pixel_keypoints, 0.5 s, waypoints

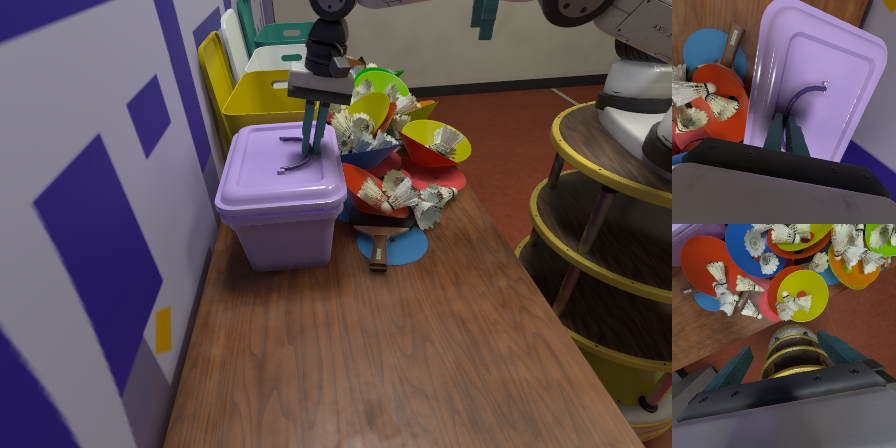R 305 -414 831, 5 80 60, 14 -60 79, 110. L -49 -150 761, -18 80 58, -98 -9 -18, 9. Camera 542, -4 -80 -60

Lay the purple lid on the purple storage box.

R654121500648216500639196500 L483296515468386515478388513
